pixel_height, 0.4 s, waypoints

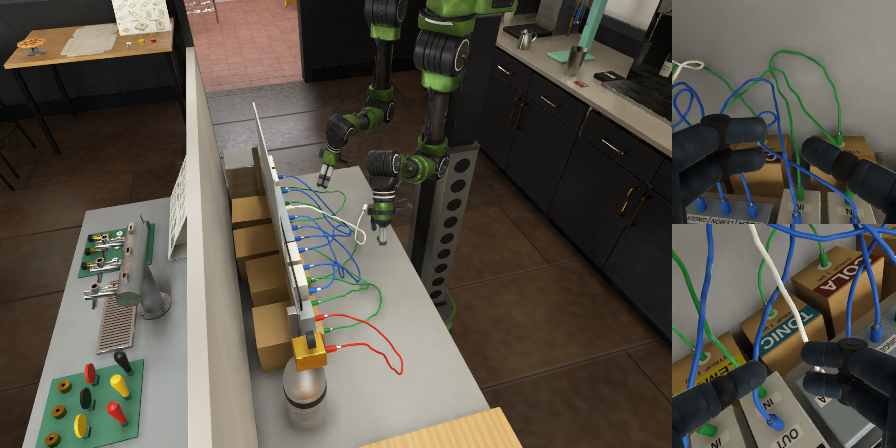R -71 946 1274, -33 83 -45, -2 -48 -88, 22, tips 0 -20 130, 12 19 130, -12 19 130. L 109 878 942, -4 98 18, 6 18 -98, 23, tips 0 20 130, 12 -19 130, -12 -19 131. Base. Camera 1229, -1 66 75, 100 2 0

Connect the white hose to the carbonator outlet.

R334186238487560474499t500499500i500500500m500500500 L377234351500500500499t500500500i500500500m500500500
